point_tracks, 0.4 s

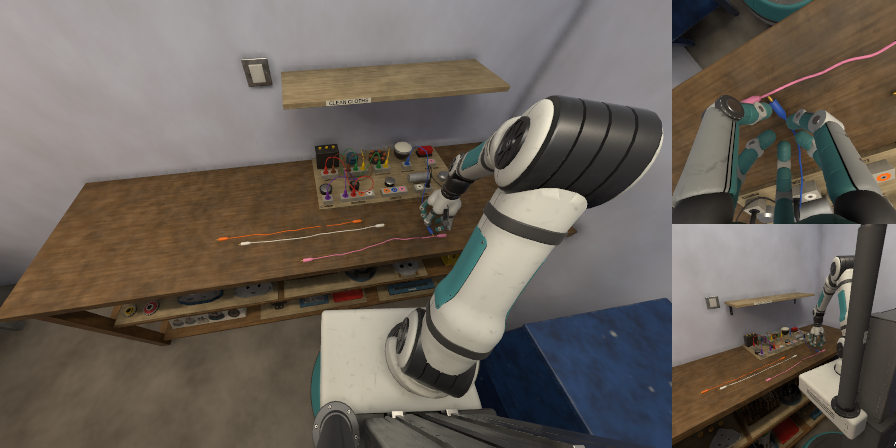R 359 -14 831, -1 56 83, -32 -79 53, 38, tips 0 -37 147, 17 -6 147, 13 18 147, -13 18 147, -18 -6 147. Base. Camera 723, 0 -58 -81
0: (445.3, 198.3, 0.731)
1: (436.1, 225.6, 0.815)
2: (427.5, 213.3, 0.846)
3: (0.000, -0.037, 0.147)
4: (0.017, -0.006, 0.147)
5: (0.013, 0.018, 0.147)
6: (-0.013, 0.018, 0.147)
7: (-0.018, -0.006, 0.147)
base: (0.000, 0.000, 0.000)

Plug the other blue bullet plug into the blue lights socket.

0: (442.4, 203.6, 0.753)
1: (433.5, 229.7, 0.837)
2: (425.8, 217.5, 0.868)
4: (0.017, -0.006, 0.146)
5: (0.014, 0.018, 0.147)
